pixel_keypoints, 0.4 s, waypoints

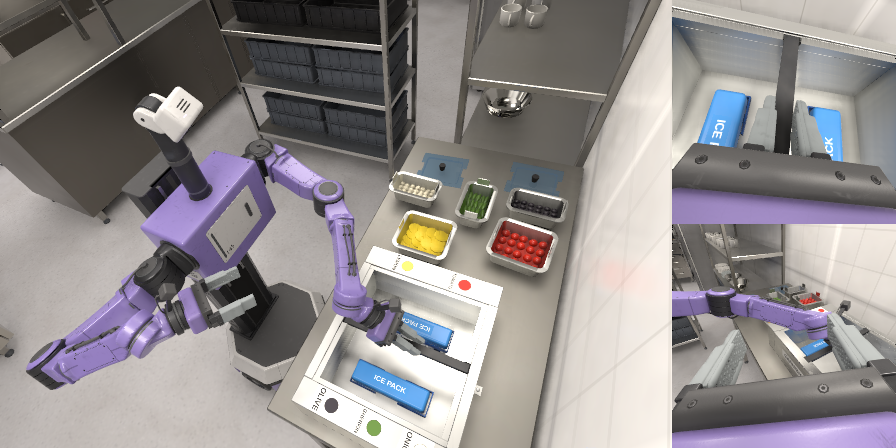R -207 138 828, 85 -39 36, 51 47 -72, 94. L 198 302 944, 80 58 13, -45 74 -50, 21. Base. Camera 1072, -15 -62 -77

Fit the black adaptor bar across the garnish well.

R351631500 L541641501573697496582663506 B500500500
